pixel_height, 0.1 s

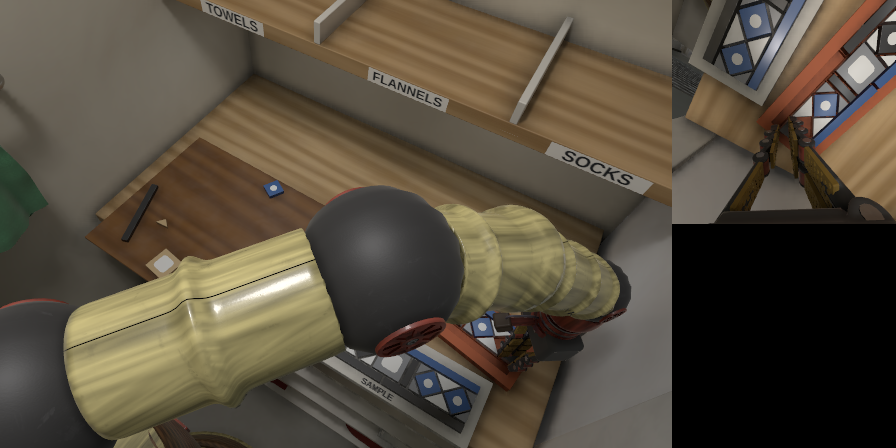R 346 799 259, 0 100 0, -5 0 100, 15. Base. Camera 845, 3 83 56, 100 -3 0

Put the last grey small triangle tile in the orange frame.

R513357043500500500497
